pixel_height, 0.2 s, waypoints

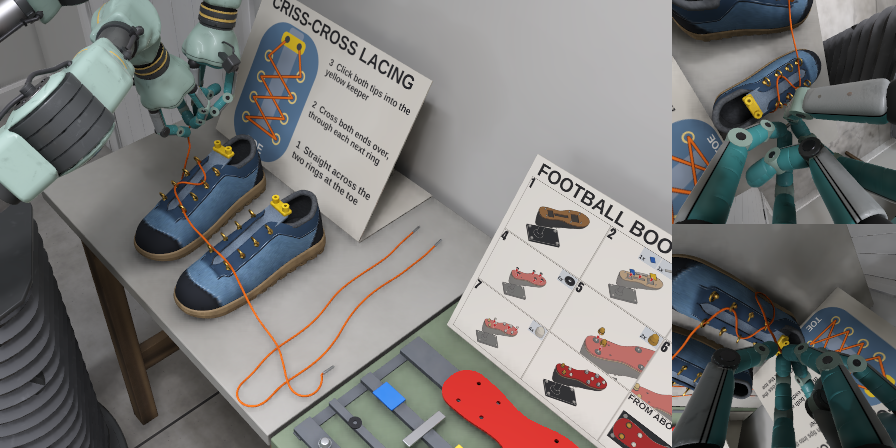R -239 820 1086, 23 93 29, 56 -37 74, 3, tips 0 -17 146, 6 3 145, -5 2 144. L -224 817 1107, -23 92 -32, -53 -39 -75, 10, tips 0 -28 100, 5 -2 144, -5 -2 144. Base. Camera 1000, 0 70 72, 100 0 0

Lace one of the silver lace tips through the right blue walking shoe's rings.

R190121180500500500503i483500490m506499497 L200111184500500500511t500500500i481500488m518505489 B500500500
